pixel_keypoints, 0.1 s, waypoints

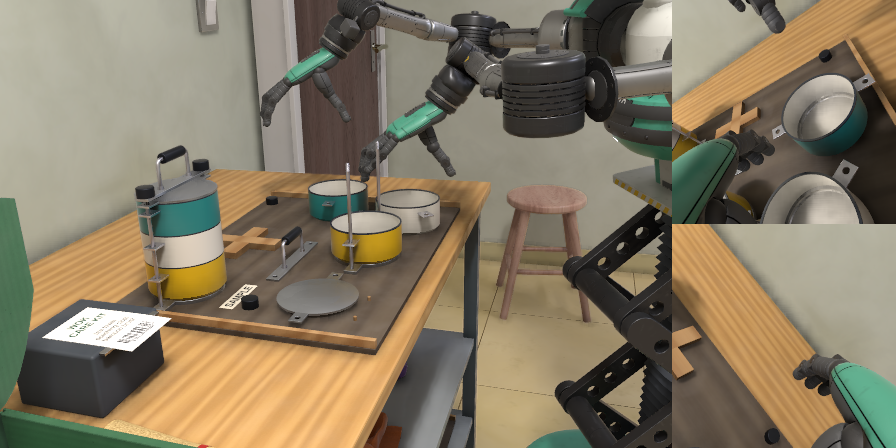R -54 -188 1282, 5 95 32, -100 5 1, 96, tips 15 -26 114, 21 120 115, 4 121 116, -13 121 113, -29 118 92. L 126 -84 1211, 5 94 33, 100 -2 -8, 96, tips 15 27 114, 21 -121 115, 4 -121 116, -12 -122 112, -28 -115 94. Base. Camera 1241, -5 -94 -33

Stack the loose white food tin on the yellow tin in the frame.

R466248499501344499439350499t500500500i500500500m500501500r500500500l500500500 L569351508t500499499i500500500m500500499r500500500l499497497 B501500500
